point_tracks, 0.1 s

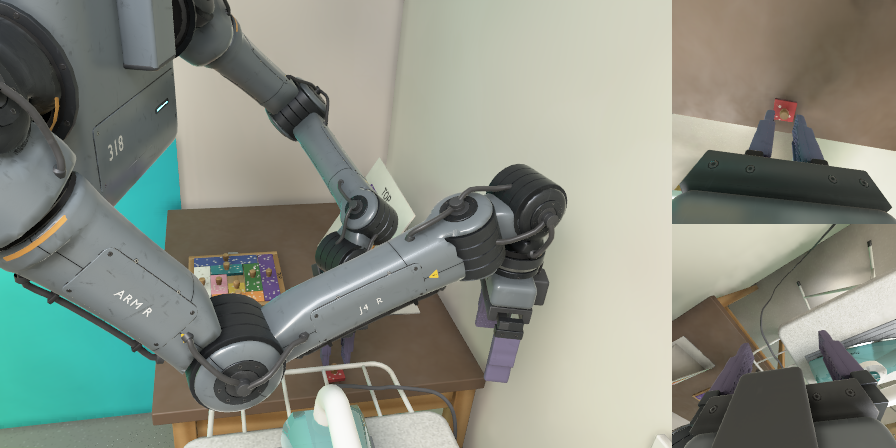R 202 156 781, -5 87 49, -10 49 -87, 94. L -1 235 1076, -6 87 49, 97 -6 22, 27. Base. Camera 782, 6 -87 -49
0: (509.0, 265.9, 0.722)
1: (485.6, 315.7, 0.830)
2: (496.8, 373.9, 0.731)
10: (338.3, 300.5, 1.017)
11: (347.1, 353.3, 1.081)
12: (321.4, 356.1, 1.071)
base: (0.000, 0.000, 0.000)

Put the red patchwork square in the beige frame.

0: (508.9, 266.0, 0.722)
1: (485.6, 315.7, 0.830)
2: (496.7, 373.9, 0.731)
10: (337.5, 307.9, 1.026)
11: (346.3, 359.7, 1.090)
12: (320.8, 362.7, 1.080)
